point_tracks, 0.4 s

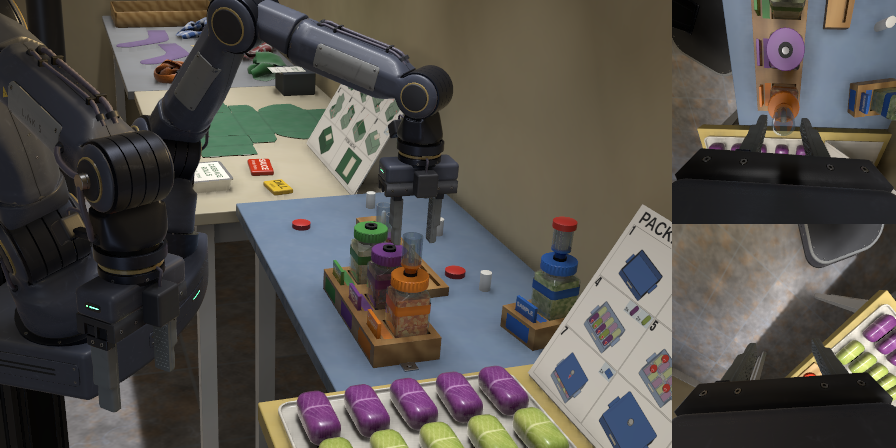R -202 157 917, -3 92 39, 47 -33 82, 76. L 119 16 1372, -4 92 39, 97 -6 23, 46. Base. Camera 742, 3 -92 -39
0: (130.9, 270.7, 0.870)
1: (105.5, 399.3, 0.877)
2: (166.4, 355.4, 0.956)
10: (418.2, 159.3, 1.326)
11: (432.9, 232.4, 1.380)
12: (392.1, 235.1, 1.365)
base: (0.000, 0.000, 0.000)

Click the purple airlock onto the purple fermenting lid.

0: (130.6, 270.5, 0.870)
1: (105.2, 399.1, 0.877)
2: (166.1, 355.2, 0.956)
10: (415.0, 131.7, 1.381)
11: (428.5, 202.2, 1.438)
12: (391.2, 206.4, 1.416)
